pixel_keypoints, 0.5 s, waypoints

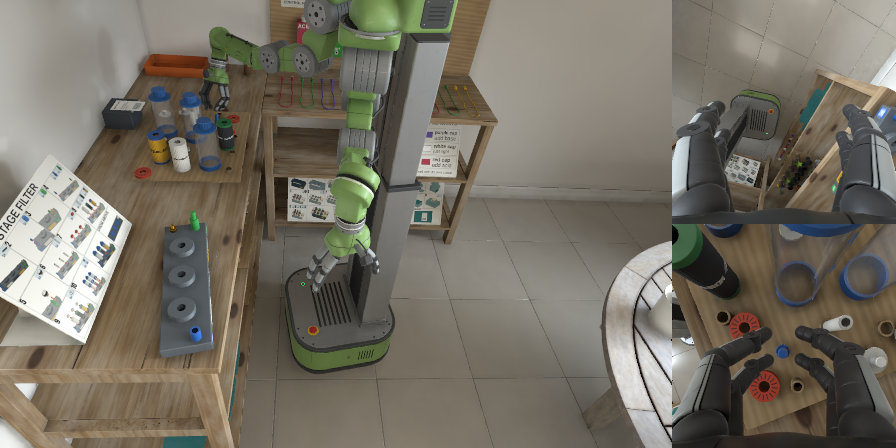R -493 -472 1721, -19 93 31, -95 -25 16, 25, tips 18 -20 147, 18 20 147, -18 20 147, -18 -21 147. L 17 110 974, -8 73 68, -91 23 -35, 126, tips 18 74 147, 18 -74 147, -18 -74 147, -18 74 147. Base. Camera 965, 8 -73 -68

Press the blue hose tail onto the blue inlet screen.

R380278499t500501500i500499500m500500500r500500500 L511515500477584501534559499 B500500500
